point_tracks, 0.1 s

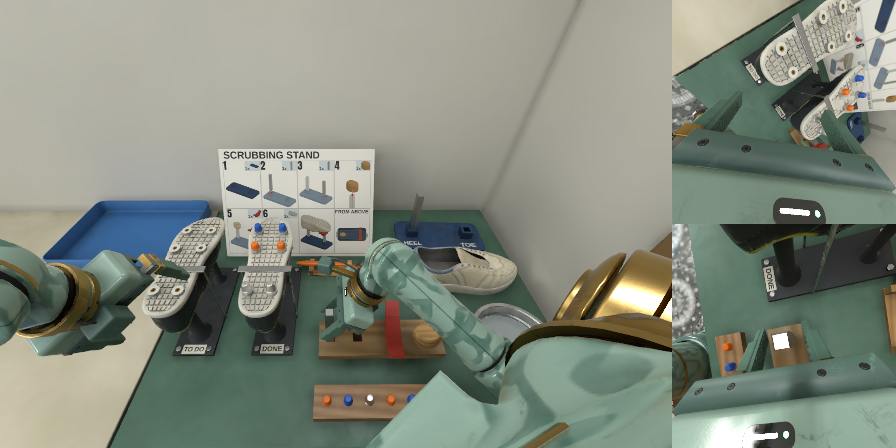R -19 199 576, -53 64 55, -3 -67 74, 48. L -275 117 412, 3 31 95, 67 -72 21, 110. Base. Head -38 42. Camera 1425, 0 -74 -67
0: (360.2, 290.9, 0.510)
1: (325.9, 336.6, 0.551)
2: (325.8, 305.9, 0.601)
10: (71.3, 299.2, 0.298)
11: (181.6, 269.9, 0.426)
12: (109.9, 339.0, 0.399)
base: (0.000, 0.000, 0.000)
head: (-0.658, 0.737)

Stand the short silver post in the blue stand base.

0: (357.5, 293.7, 0.514)
1: (323.6, 338.7, 0.555)
2: (323.8, 308.0, 0.606)
10: (71.4, 299.2, 0.299)
11: (181.6, 269.9, 0.426)
12: (110.0, 339.0, 0.399)
